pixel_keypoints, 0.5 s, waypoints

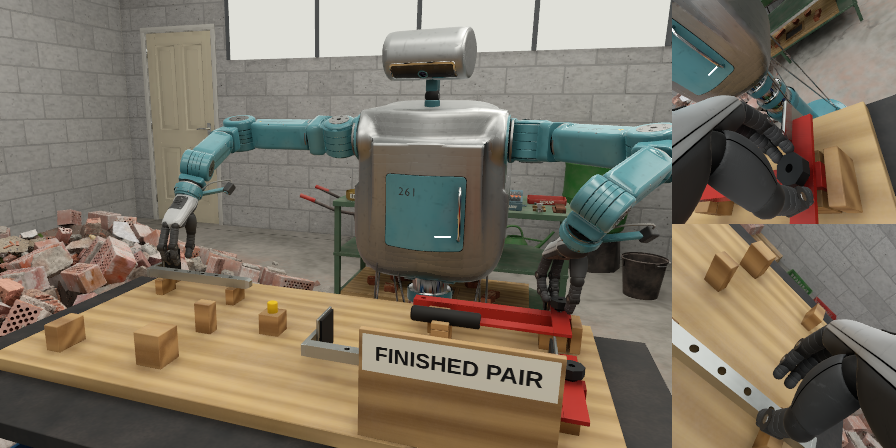R -352 73 1180, 0 98 22, -34 20 -92, 36, tips 15 22 124, 21 72 125, 4 73 125. L 401 136 928, 0 98 22, 14 22 -97, 40, tips 16 -19 124, 21 -74 126, 4 -74 126. Base. Camera 1222, 0 -98 -22

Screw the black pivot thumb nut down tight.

R342469500354541503337552497t500500500i500500500m500500500 L728515500738616517705608485t501500500i500501500m500500500 B500500500
